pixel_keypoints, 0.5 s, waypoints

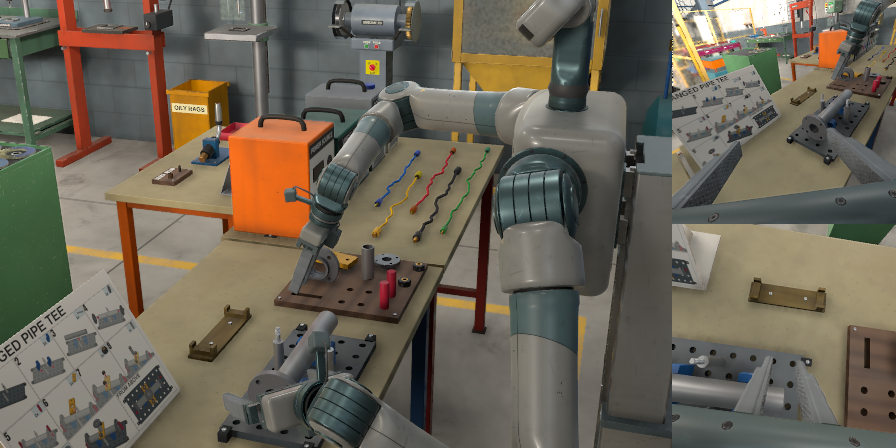R -82 129 1865, -33 82 47, 32 -37 87, 34. L -97 252 1286, -41 7 91, 89 -19 42, 128. Base. Camera 986, -1 -92 -38

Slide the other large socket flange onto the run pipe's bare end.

R491470602472538601479524598 L465758500479726500390765500 B500500500
